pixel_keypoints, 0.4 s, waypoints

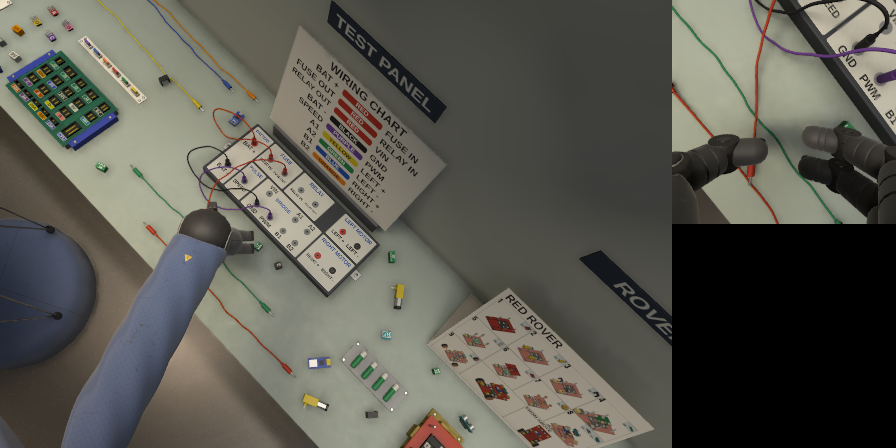R -282 50 1199, -16 9 98, 99 -3 16, 28, tips 0 -26 158, 15 25 160, -15 24 160. Base. Camera 1277, 15 -29 -94

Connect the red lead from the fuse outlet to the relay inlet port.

R362548527357565521380564521t500500500i500500500m500500500 B500500500
